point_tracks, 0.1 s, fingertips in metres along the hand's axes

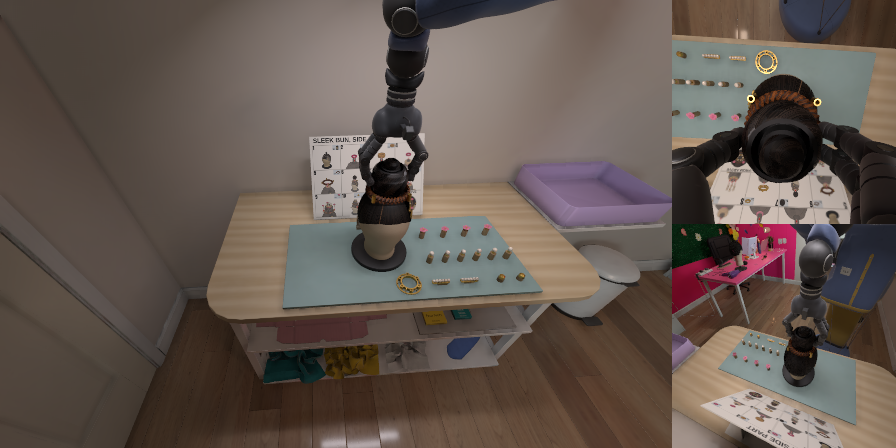R 137 -127 686, 0 75 66, -100 4 -5, 85, tips 0 -57 176, 15 51 178, -15 51 178. Base. Camera 657, 0 -75 -66
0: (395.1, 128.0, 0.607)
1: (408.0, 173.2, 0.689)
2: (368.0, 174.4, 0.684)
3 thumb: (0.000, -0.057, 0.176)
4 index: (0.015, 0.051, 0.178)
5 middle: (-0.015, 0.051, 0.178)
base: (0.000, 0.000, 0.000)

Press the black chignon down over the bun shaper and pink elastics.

0: (395.2, 128.2, 0.607)
1: (407.2, 173.3, 0.689)
2: (368.9, 174.5, 0.684)
3 thumb: (0.000, -0.056, 0.176)
